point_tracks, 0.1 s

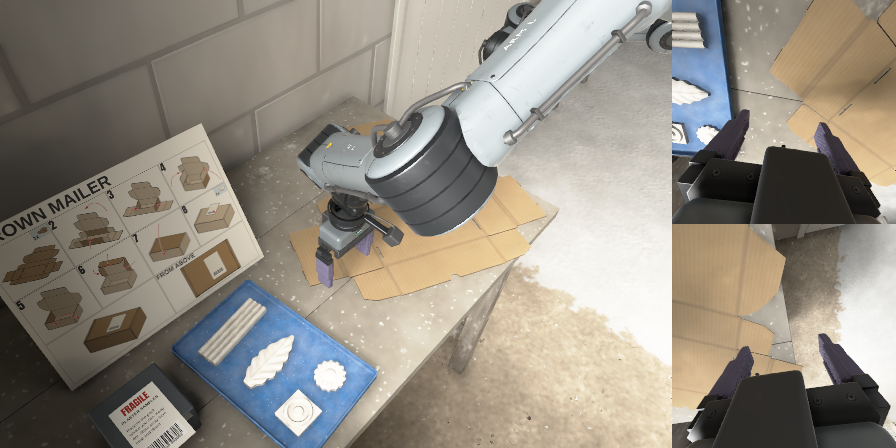R 334 -229 1229, -7 62 78, 68 -55 49, 94. L 17 73 960, -3 67 74, 68 -53 50, 94. Base. Camera 1630, 3 -67 -74
0: (490.1, 85.6, 1.135)
1: (461.6, 138.2, 1.201)
2: (487.7, 116.6, 1.256)
10: (346.7, 218.3, 0.871)
11: (363.9, 245.0, 0.989)
12: (322.8, 279.7, 0.931)
base: (0.000, 0.000, 0.000)

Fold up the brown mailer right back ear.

0: (499.1, 94.9, 1.125)
1: (471.7, 148.8, 1.187)
2: (497.5, 127.1, 1.244)
10: (346.5, 218.3, 0.870)
11: (363.7, 244.9, 0.988)
12: (322.6, 279.7, 0.931)
